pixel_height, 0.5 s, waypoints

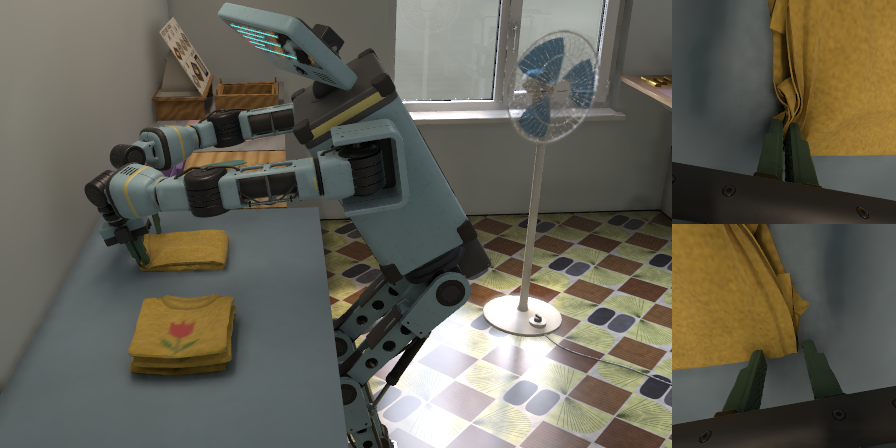R -504 819 1837, 17 98 -1, -98 17 -7, 38. L -486 829 1681, 32 95 8, 95 -32 4, 5. Base. Camera 853, 0 40 92, 100 0 0

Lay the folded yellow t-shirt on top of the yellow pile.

R149235020500500500500 L142259023500500500495 B500500500
